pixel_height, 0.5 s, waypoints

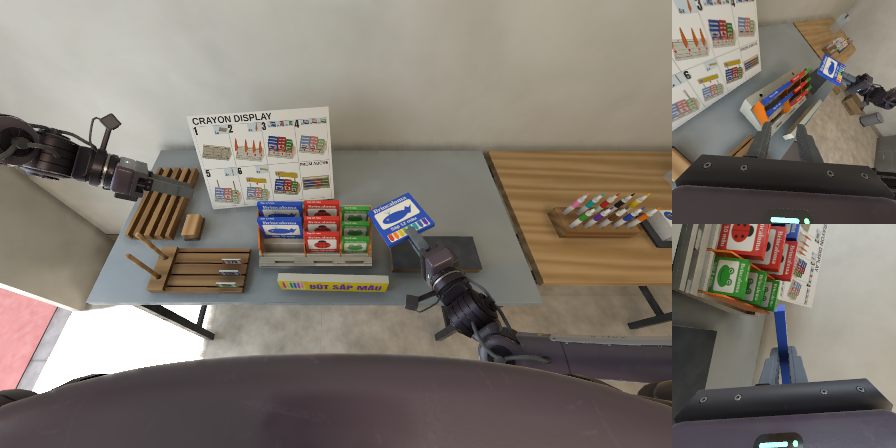R 178 554 323, -34 20 92, -27 -96 10, 12. L -324 458 380, 75 63 17, 54 -45 -71, 35. Base. Head 0 57. Camera 774, 0 84 54, 100 0 0

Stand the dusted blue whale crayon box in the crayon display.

R366207301531437484488 L198185338492518444500 B500500500
